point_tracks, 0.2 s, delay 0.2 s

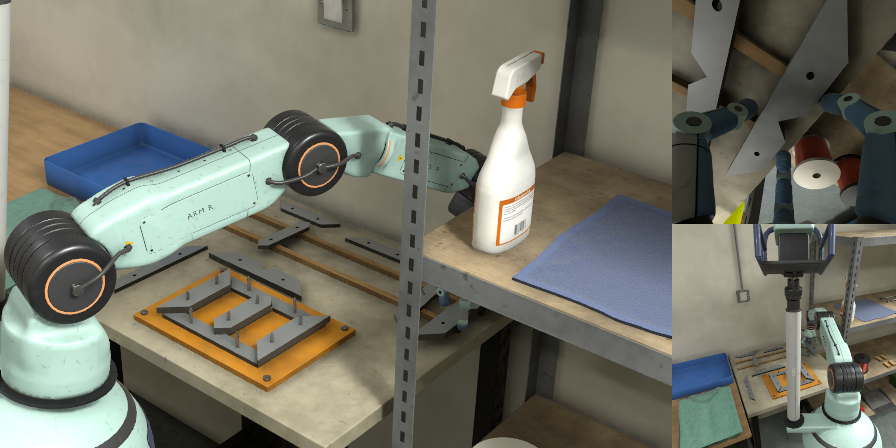R 221 143 1930, -3 88 48, 78 32 -53, 74, tips 0 -38 147, 42 24 146, -42 24 147. Base. Camera 1059, 1 -88 -47
0: (469.1, 245.8, 1.872)
1: (440.5, 296.4, 1.955)
2: (486.4, 315.8, 1.905)
3: (0.000, -0.038, 0.147)
4: (0.042, 0.024, 0.146)
5: (-0.042, 0.024, 0.147)
base: (0.000, 0.000, 0.000)

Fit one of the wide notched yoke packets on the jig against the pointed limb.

0: (469.1, 247.2, 1.874)
1: (441.2, 298.0, 1.955)
2: (485.5, 316.7, 1.907)
3: (0.000, -0.028, 0.147)
5: (-0.042, 0.023, 0.147)
